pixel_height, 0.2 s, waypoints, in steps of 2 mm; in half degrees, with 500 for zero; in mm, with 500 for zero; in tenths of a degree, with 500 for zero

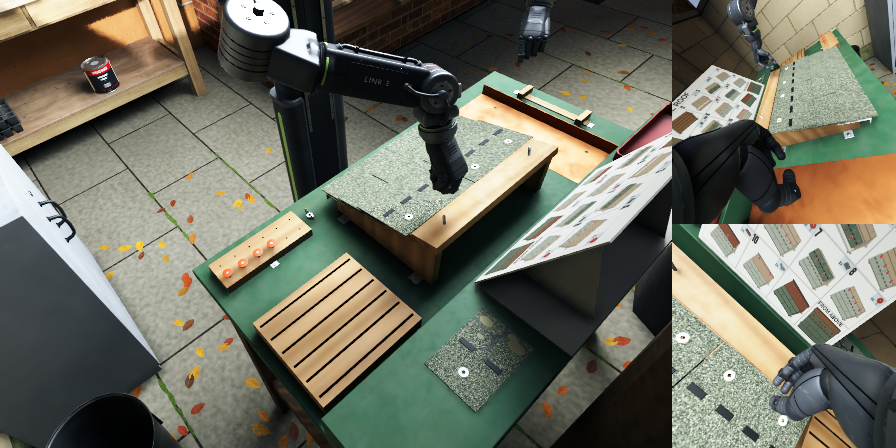R 153 622 626, -23 93 27, 61 36 -71, 11, tips 13 28 105, 20 51 106, 5 50 105, -8 34 55, -17 33 49. L 405 605 1013, 0 100 0, 33 0 95, 7, tips 15 -25 91, 15 -54 92, 5 -37 62, -8 -33 55, -18 -32 50. Base. Camera 1625, -6 76 65, 100 8 0

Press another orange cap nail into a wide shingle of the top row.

R438180502500500500527t500472501i496529501m499486472l500500500 L519058510500500500501t500501500i500500500m500500500r500500500l500500500 B500500500
